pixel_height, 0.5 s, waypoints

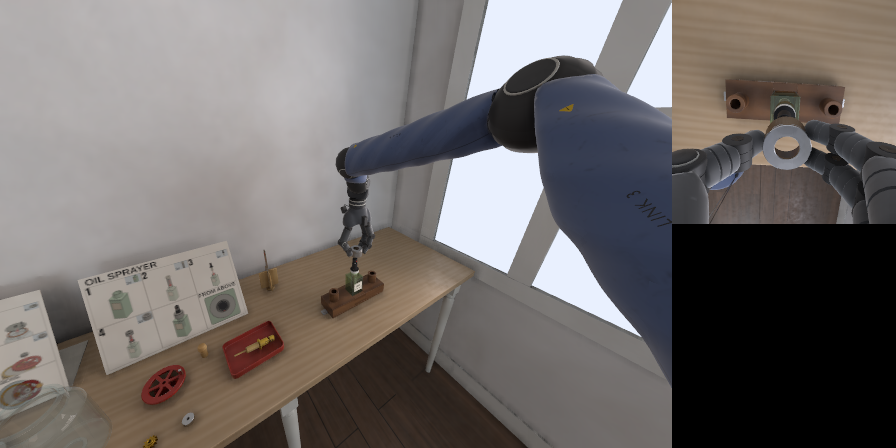R 75 467 727, 1 100 -1, 83 0 55, 37, tips 0 -29 176, 15 30 177, -15 30 178. Base. Camera 716, 0 44 90, 100 0 0

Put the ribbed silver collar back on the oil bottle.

R354256213501500500485t500510497i500491498m500491498 B500500500
